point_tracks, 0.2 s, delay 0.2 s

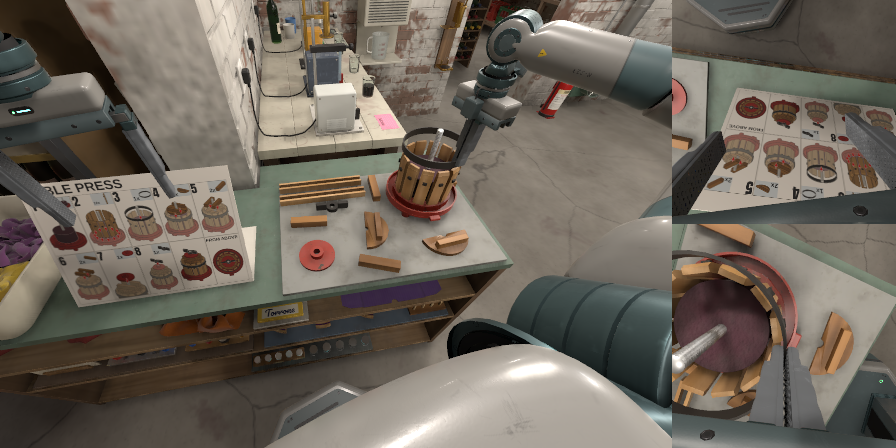R 315 -164 645, 0 64 77, 42 69 -58, 3. L -334 -35 389, 0 65 76, -90 33 -28, 128. Base. Camera 609, 0 -64 -76
0: (478.8, 113.0, 0.553)
1: (455.2, 156.4, 0.651)
2: (461.6, 161.3, 0.638)
10: (51.8, 127.8, 0.297)
11: (60.5, 216.2, 0.368)
12: (170.4, 186.5, 0.410)
base: (0.000, 0.000, 0.000)

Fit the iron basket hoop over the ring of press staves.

0: (477.4, 118.2, 0.560)
1: (454.3, 160.4, 0.659)
2: (459.7, 164.7, 0.647)
10: (51.4, 128.0, 0.297)
11: (60.2, 216.4, 0.368)
12: (170.3, 186.6, 0.409)
